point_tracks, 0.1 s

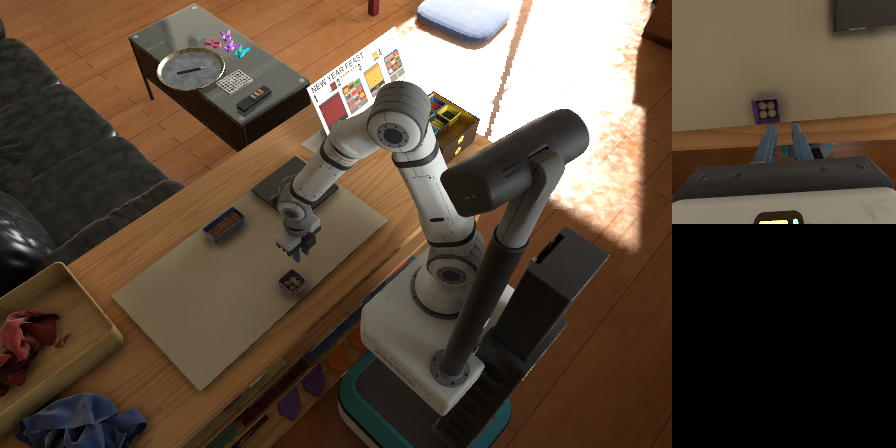R -92 77 1387, 0 58 82, 68 -60 42, 21. Base. Camera 1308, 0 -59 -81
0: (297.1, 226.2, 1.289)
1: (294.2, 257.6, 1.379)
2: (305.3, 247.8, 1.396)
base: (0.000, 0.000, 0.000)

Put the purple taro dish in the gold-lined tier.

0: (289.3, 243.4, 1.308)
1: (286.7, 273.5, 1.397)
2: (297.8, 263.7, 1.415)
